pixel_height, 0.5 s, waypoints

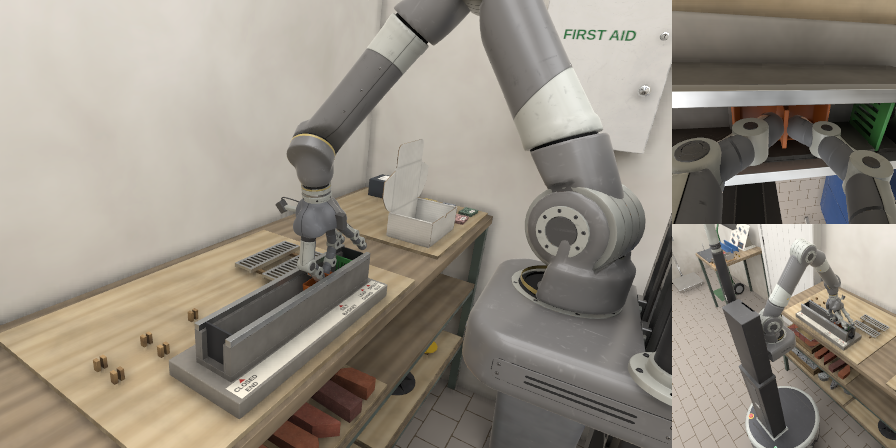R -2 427 860, 11 98 14, 54 -18 82, 1, tips 0 -12 175, 30 121 161, 0 12 178, -30 122 159. Base. Camera 542, 2 35 94, 100 -7 0

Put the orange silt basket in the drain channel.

R322253155490501508528t500485500i500502498m500513500r500502498 B500500500
